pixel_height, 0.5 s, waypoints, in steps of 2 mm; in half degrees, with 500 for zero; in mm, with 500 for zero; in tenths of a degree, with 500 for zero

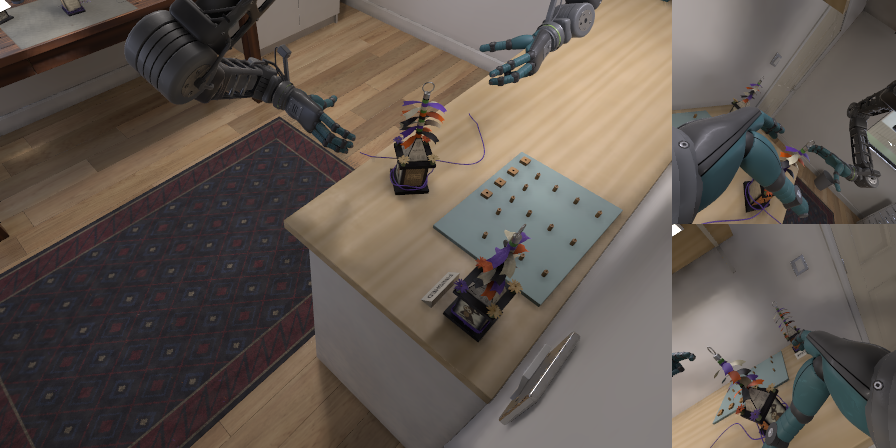R 32 609 782, 90 41 17, 22 -7 -97, 96, tips 15 -36 106, 21 130 107, 4 131 108, -13 131 105. L 345 510 860, -95 30 3, 3 0 100, 96, tips 15 12 123, 24 -106 124, 6 -106 125, -10 -40 66. Base. Camera 1612, 1 79 62, 100 -1 0

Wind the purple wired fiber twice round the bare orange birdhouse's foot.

R337110513500500499500t500500500i500500500m500500500r500500500 L489061551500500500500t500500500i500501500m500500500r500500500 B500500500
